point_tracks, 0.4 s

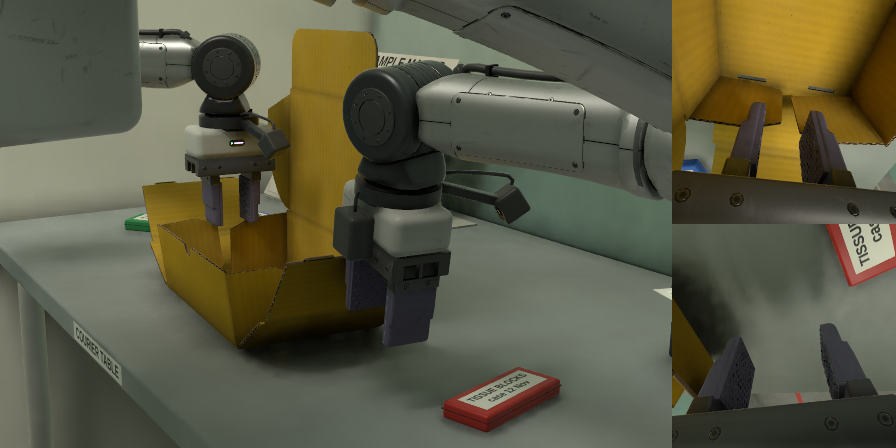R 42 73 822, -6 93 37, 43 36 -83, 58. L -125 -15 1171, 0 97 23, -91 10 -41, 32. Base. Camera 336, 0 -97 -23
0: (398.2, 174.4, 0.778)
1: (364.7, 290.6, 0.854)
2: (408.2, 330.6, 0.790)
10: (227.5, 110.3, 1.143)
11: (209.7, 212.8, 1.160)
12: (251.0, 208.6, 1.181)
base: (0.000, 0.000, 0.000)

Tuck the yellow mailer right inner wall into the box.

0: (370.1, 114.3, 0.811)
1: (337.1, 227.2, 0.891)
2: (376.0, 264.5, 0.827)
10: (227.0, 114.5, 1.143)
11: (208.3, 216.9, 1.159)
12: (249.9, 212.9, 1.181)
